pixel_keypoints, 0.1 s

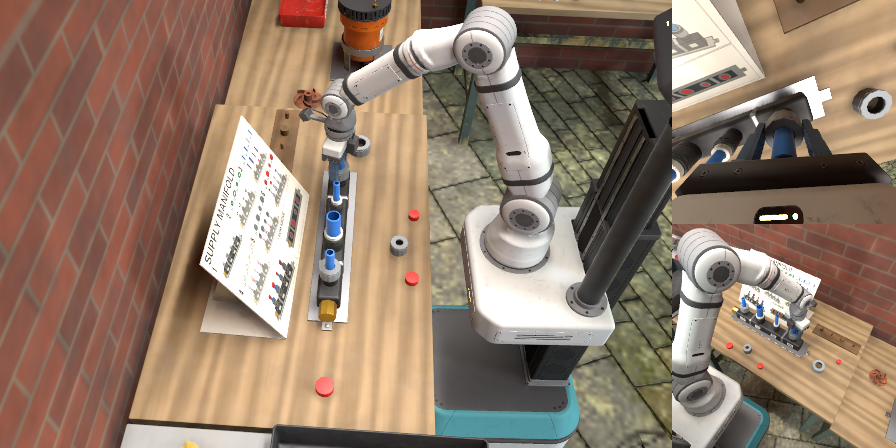R 5 -138 1620, -2 62 78, 34 -73 59, 51. Base. Camera 1276, 1 -63 -78

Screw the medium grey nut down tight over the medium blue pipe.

R503363500493426504512408495 B500500500
